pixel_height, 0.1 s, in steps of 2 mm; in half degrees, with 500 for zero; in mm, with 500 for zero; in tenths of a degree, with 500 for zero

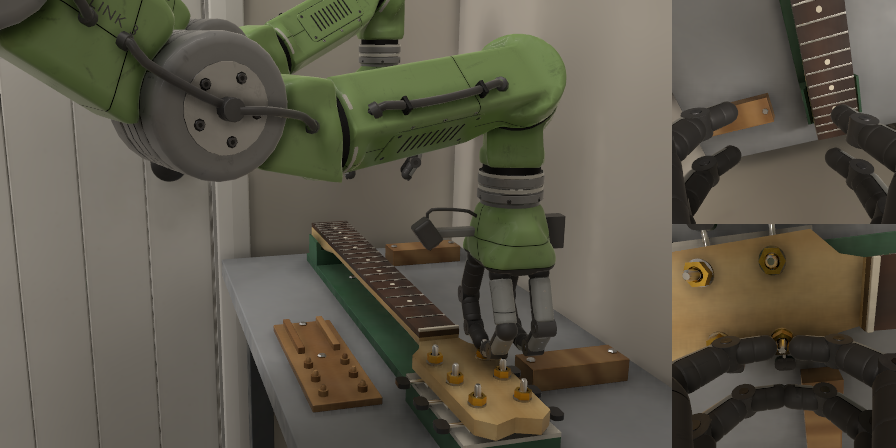R 160 308 718, 1 100 0, -17 0 99, 7, tips 19 -12 131, 18 11 131, -18 5 129, -18 -5 129. L 62 207 1162, 0 100 0, -100 0 3, 66, tips 19 41 146, 18 -41 146, -18 -41 146, -18 41 146. Base. Camera 1222, 0 24 97, 100 0 0

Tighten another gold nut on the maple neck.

R502352457500508500493t500515490i500478484m500483488r500518487 L377167507500500500501t500500500i500499500m500499500r500501500 B500500500
